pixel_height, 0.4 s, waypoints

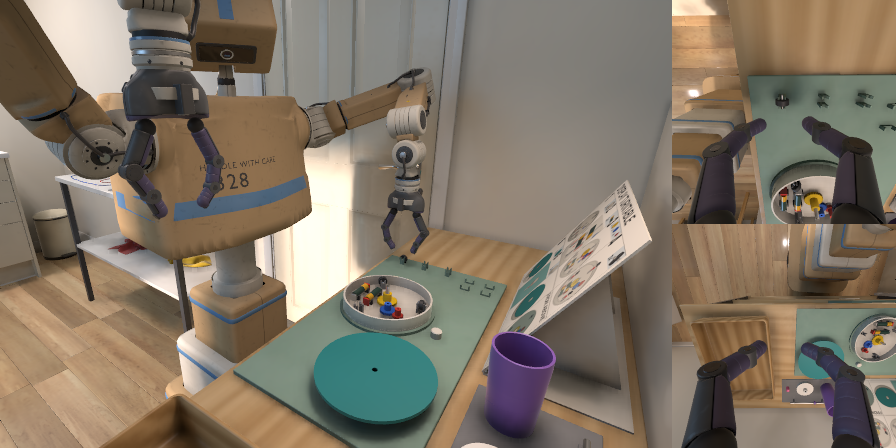R -188 115 424, 0 100 0, 61 0 79, 40, tips 0 -29 146, 0 28 146. L 174 345 847, 0 100 0, 84 0 -55, 41, tips 0 29 146, 0 -29 147. Base. Camera 410, 0 32 95, 100 -1 0

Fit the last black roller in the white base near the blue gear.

R181200295500500500501t500500500i500500500 L403246054499504501499i500500500 B500500500
